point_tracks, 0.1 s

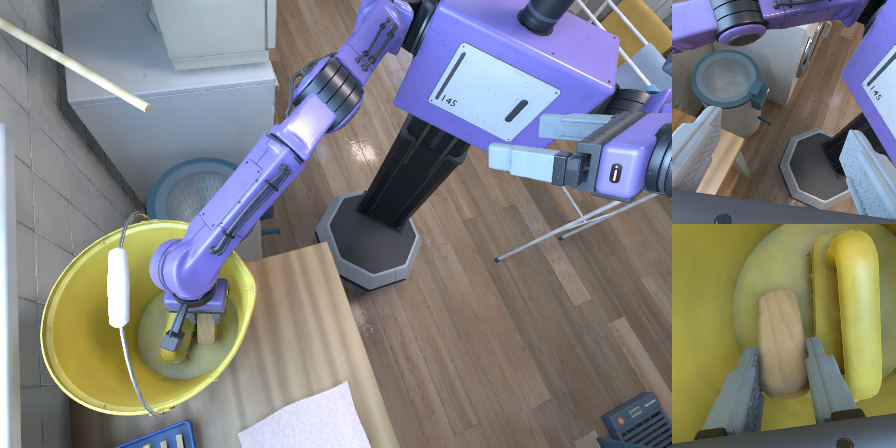R -254 177 662, -17 55 82, -98 -7 -16, 35. L 228 -99 402, -55 -31 77, 80 -45 40, 94. Camera 1663, 18 -40 -90
0: (195.5, 289.3, 0.564)
1: (220.1, 313.6, 0.667)
2: (190.9, 312.8, 0.658)
10: (655.8, 154.7, 0.309)
11: (552.0, 124.0, 0.425)
12: (496.8, 157.2, 0.380)

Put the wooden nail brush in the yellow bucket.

0: (196.5, 288.7, 0.571)
1: (212.5, 312.0, 0.671)
2: (202.0, 311.6, 0.668)
10: (655.4, 154.5, 0.310)
11: (551.8, 123.8, 0.425)
12: (496.5, 157.0, 0.380)
